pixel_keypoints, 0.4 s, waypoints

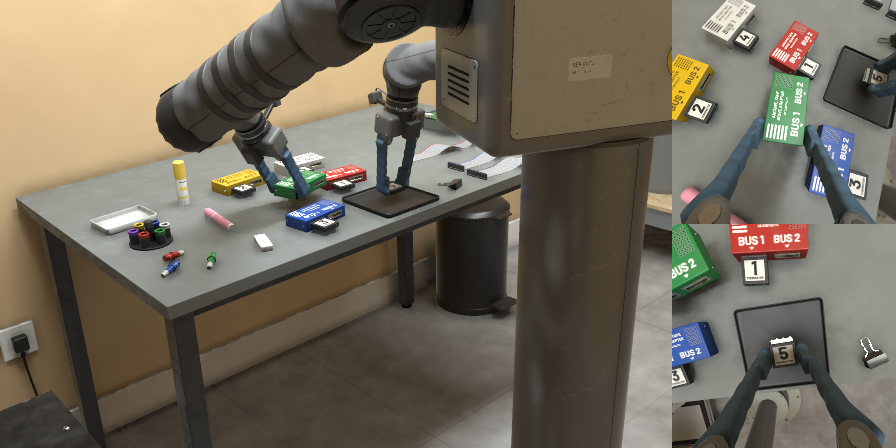R 118 -85 1586, -6 87 50, 76 -28 58, 38. L -100 -78 1578, 35 61 71, 82 17 -54, 60. Camera 1284, -6 -93 -37

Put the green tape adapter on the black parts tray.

R572315478557403477572395477 L466347482502412484473406481
